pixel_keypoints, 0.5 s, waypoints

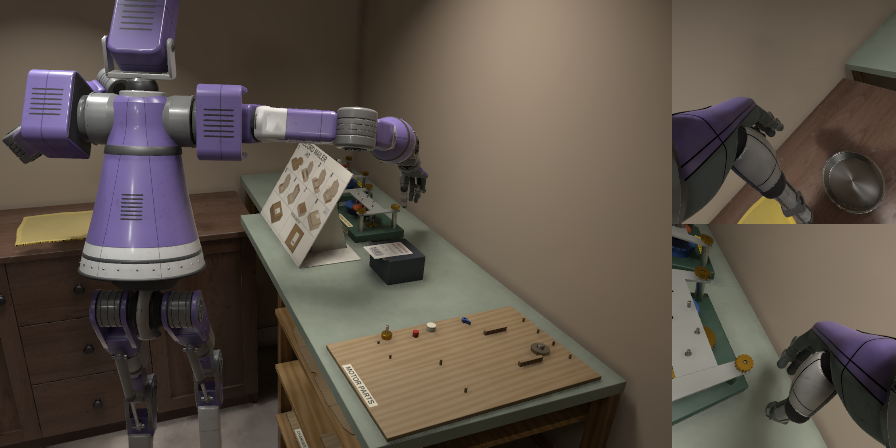R 222 -71 1673, -4 92 40, 53 -32 78, 46, tips 15 16 124, 24 78 126, 6 77 125, -10 40 66. L -655 -279 1794, -4 92 40, 4 40 -92, 96, tips 15 12 123, 21 -106 124, 4 -106 125, -13 -107 122. Base. Camera 725, 4 -92 -39

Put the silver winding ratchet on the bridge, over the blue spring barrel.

R574407503566468500576458505t500499500r500500499 L297317503295379503305366503 B466489469
